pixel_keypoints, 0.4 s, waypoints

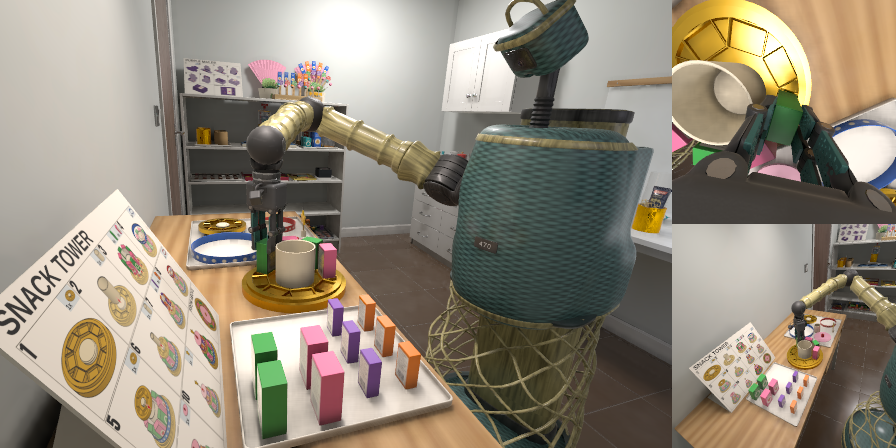R -168 43 879, -5 96 29, -90 -17 40, 31. Camera 400, 5 -96 -29

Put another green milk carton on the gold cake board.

R430456502438530504423525501
